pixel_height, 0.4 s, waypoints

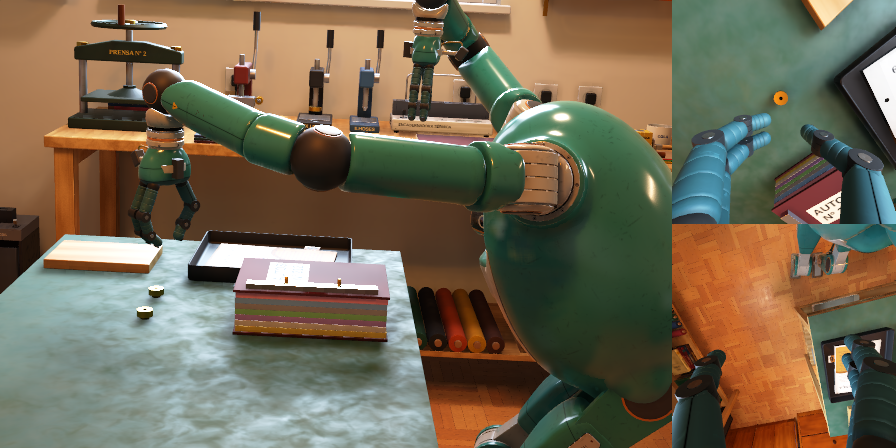R 189 257 1961, 0 100 0, -21 0 -98, 126, tips 0 -75 146, 12 74 147, -12 74 147. L -259 427 1529, 0 100 1, 71 -1 70, 32, tips 0 27 144, 12 -22 145, -12 -22 145. Base. Camera 538, 1 25 97, 100 -5 0

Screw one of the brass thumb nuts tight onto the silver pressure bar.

R421108280 L155268048500529501507t500502502i500494501m500494501 B500500500
